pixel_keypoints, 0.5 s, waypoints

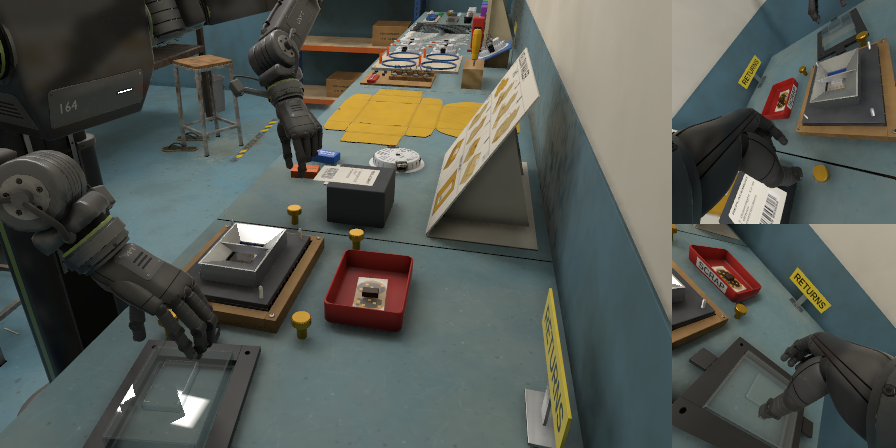R -179 121 581, 1 88 48, 99 6 -13, 62, tips 13 1 106, 18 75 105, 4 75 105, -10 76 102, -24 77 91. L -72 -101 942, 1 88 47, -50 -41 77, 22, tips 13 -16 105, 13 -63 105, 5 -37 62, -8 -34 56, -18 -33 50. Base. Camera 473, -1 -88 -47

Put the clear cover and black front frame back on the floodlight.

R312556482298693480365700483t500503499i500497500m500498500r500500500l500500500 L456314500455409498463419502t500500500i499500500m500500500r499500500l500500500 B500500500
